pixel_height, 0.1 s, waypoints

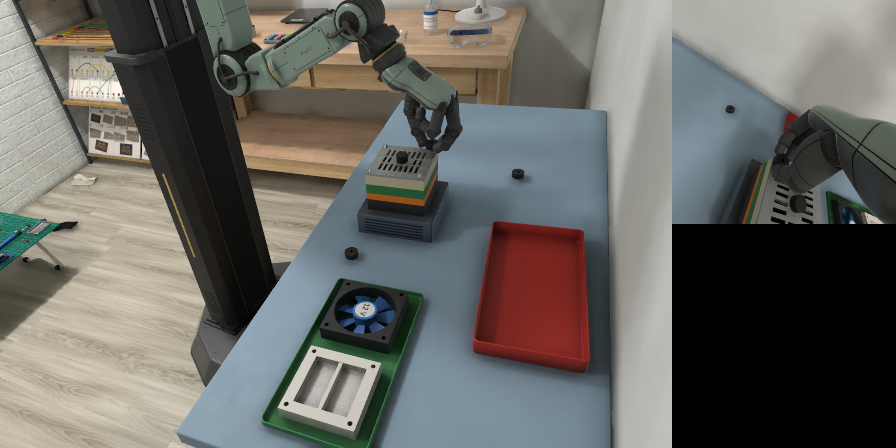R 128 469 868, 0 100 0, 86 0 -51, 15, tips 20 40 148, 31 74 149, 8 74 149, -14 52 68. Camera 623, -7 60 80, 99 12 0

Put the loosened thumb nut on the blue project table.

R430140154500466500485t502521492i499490497m500490496r500500500
